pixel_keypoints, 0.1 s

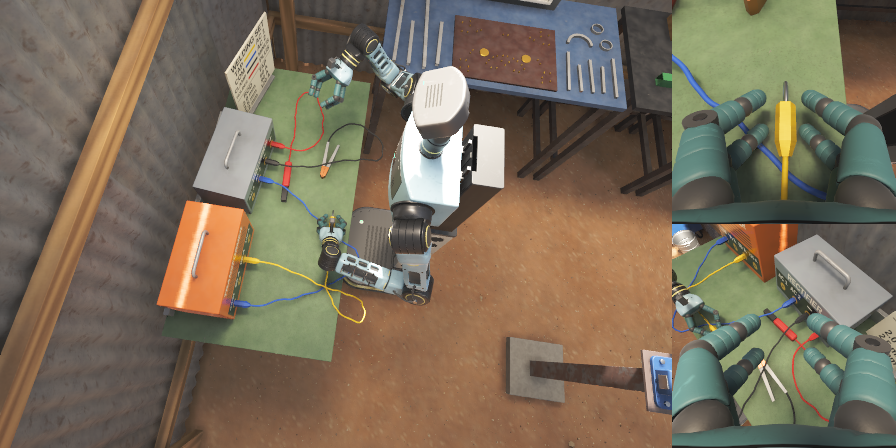R -51 -407 1230, -62 68 38, -67 -72 20, 40, tips 19 -28 131, 19 28 131, -19 28 131, -19 -28 131. L -15 -10 1448, 3 -56 83, 100 9 3, 30, tips 19 23 131, 19 -23 131, -19 -23 131, -19 23 131. Base. Camera 2204, 5 -31 -95

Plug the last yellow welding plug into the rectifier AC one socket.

R507266500491323499477302501t500500500i500500500m500500500r500500500 L494527497502500498487499497t500500500i500500500m500500500r500500500 B500500500
